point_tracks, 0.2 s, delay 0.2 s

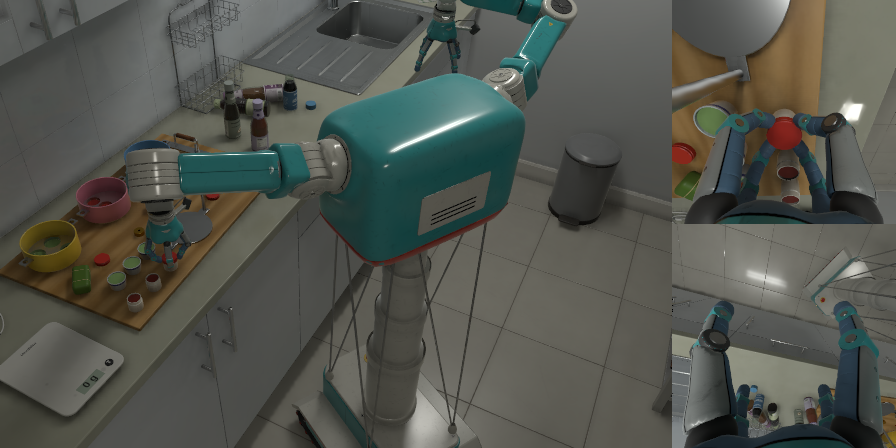R 288 -459 1859, -2 75 66, -84 34 -41, 126, tips 0 -73 123, 72 0 123, 0 72 123, -72 0 123. L -404 79 1596, -4 75 66, 96 -16 24, 31, tips 0 22 123, 22 0 122, 0 -22 123, -22 0 123. Base. Camera 1167, 2 -75 -66
0: (442.4, 19.8, 1.780)
1: (456.9, 54.3, 1.889)
2: (416.4, 66.7, 1.829)
3: (0.000, -0.073, 0.123)
4: (0.072, 0.000, 0.123)
5: (0.000, 0.072, 0.123)
6: (-0.072, 0.000, 0.123)
10: (161.5, 218.3, 1.517)
11: (178.9, 254.0, 1.602)
12: (157.5, 257.7, 1.590)
13: (0.000, 0.022, 0.123)
14: (0.022, 0.000, 0.122)
15: (0.000, -0.022, 0.123)
16: (-0.022, 0.000, 0.123)
base: (0.000, 0.000, 0.000)

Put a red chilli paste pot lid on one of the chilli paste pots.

0: (442.3, 19.8, 1.780)
1: (456.9, 54.4, 1.889)
2: (416.4, 66.8, 1.829)
10: (161.6, 220.2, 1.521)
11: (179.8, 255.5, 1.606)
12: (156.8, 259.6, 1.593)
13: (0.000, 0.025, 0.123)
14: (0.025, 0.000, 0.123)
15: (0.000, -0.024, 0.123)
16: (-0.024, 0.000, 0.123)
